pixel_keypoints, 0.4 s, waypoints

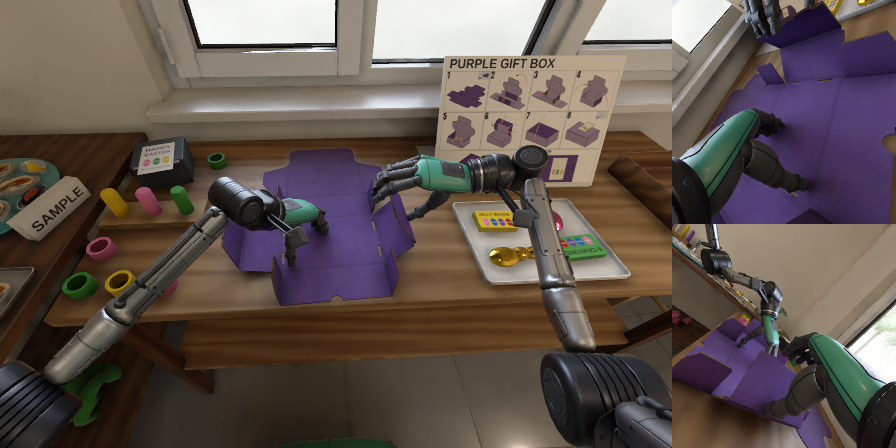R 113 -34 553, -61 45 66, -79 -40 -47, 77, tips 14 -1 124, 21 91 125, 4 91 125, -13 92 122, -28 93 108. L -62 42 608, 3 67 74, -62 59 -51, 87, tips 20 3 125, 21 -100 126, 3 -98 125, -13 -101 122, -28 -100 104. Base. Head -3 40. Camera 502, 1 -66 -75

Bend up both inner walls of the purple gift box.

R652411507605479501576449508t502508501i500500500m500500500r500500500l500500500 L459457473451546478483500475t495490500i500508500m501500501r500507500l500506503 B500500500
